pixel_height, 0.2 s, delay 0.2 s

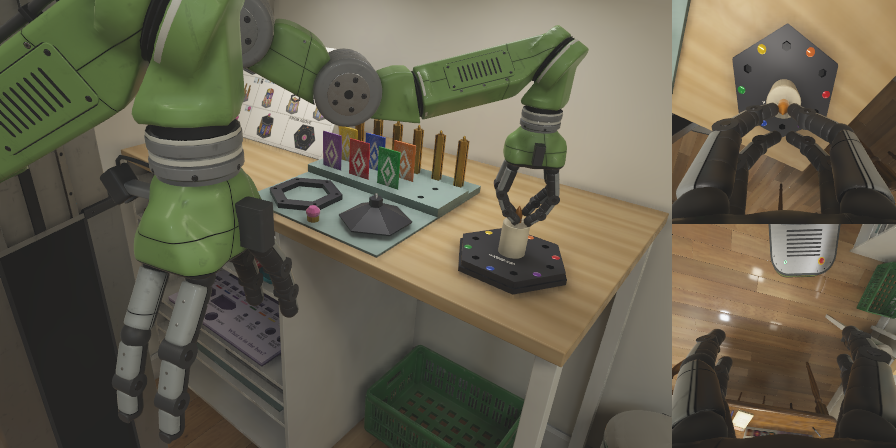R -89 276 319, 0 100 0, 45 0 89, 126, tips 18 -74 147, 18 74 147, -18 74 147, -18 -74 147. L 318 389 793, -1 100 1, 98 1 -21, 9, tips 18 11 147, 18 -14 148, -18 -10 147, -18 10 147. Base. Camera 501, 0 46 89, 100 -1 0

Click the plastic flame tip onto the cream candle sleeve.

R219346225 L520216105500500500491t500491496i500512494m500513495r500488495 B500500500
